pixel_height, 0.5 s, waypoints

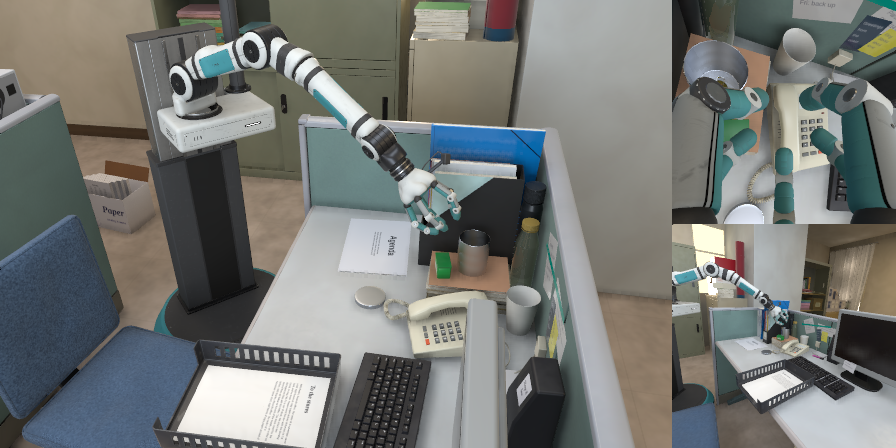R 244 745 1175, 63 70 -34, -68 28 -68, 52, tips 0 -34 147, 33 -10 146, 20 28 147, -20 28 147, -33 -10 146. Camera 999, -2 54 84, 100 3 0

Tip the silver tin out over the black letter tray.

R459240186499491507500t500500500i500500500m500500500r500500500l500500500
